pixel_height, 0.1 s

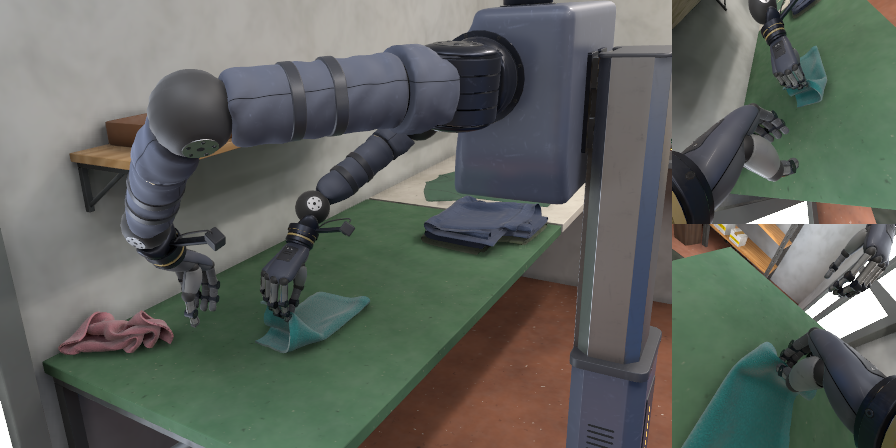R -126 582 1177, -4 100 -5, -56 -7 -82, 0, tips 18 48 120, 20 62 126, 4 56 125, -12 52 122, -28 54 109. L -259 485 1000, 0 100 0, -25 0 -97, 42, tips 15 -18 124, 21 -75 126, 4 -76 125, -12 -76 122, -27 -78 109. Base. Camera 647, -2 32 95, 100 5 0

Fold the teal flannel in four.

R290306073497500502500t503529481i499471487m501488494r500500500l500499500 L201310162500500500501t500500500i501501500m500500500r500500500l500500500 B500500500
